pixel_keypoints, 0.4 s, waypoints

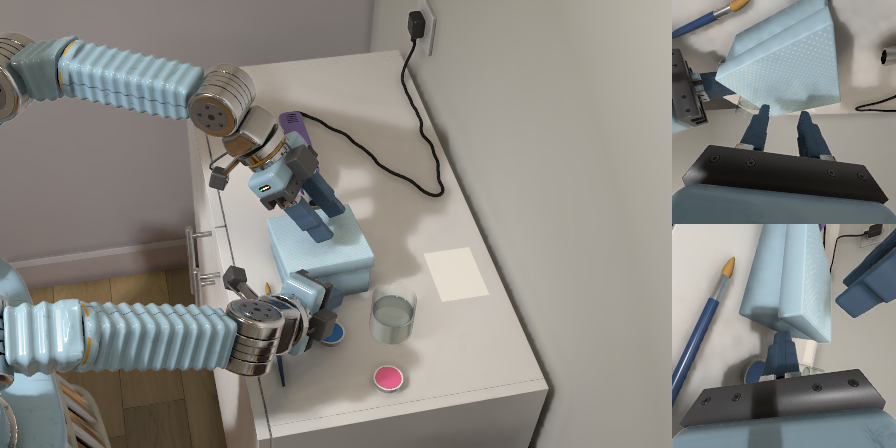R -7 100 1382, 43 -15 89, 32 -90 -30, 0. L -13 -5 1382, 60 69 42, 32 -68 66, 41. Camera 1107, 5 -68 -73

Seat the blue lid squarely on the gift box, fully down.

R454637500492618500497595499 L440432502501501501487546501
